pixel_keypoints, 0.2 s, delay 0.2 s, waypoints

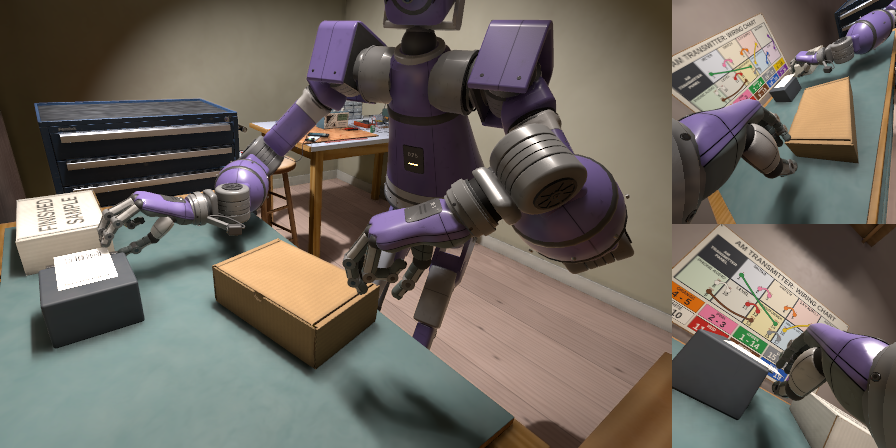R -379 35 677, -69 70 -20, -44 -62 -65, 20, tips 15 29 124, 24 64 126, 6 64 126, -10 41 66. L 58 77 500, -22 84 49, 97 24 2, 31, tips 15 -24 125, 24 -70 126, 7 -70 125, -10 -40 66. Base. Camera 419, 5 -91 -41

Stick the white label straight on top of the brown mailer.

R319463478271542471259530485t500507500i500490500m500490500r500500500 L573467502561595501526583502i500501500m500500500r500501500 B500500500
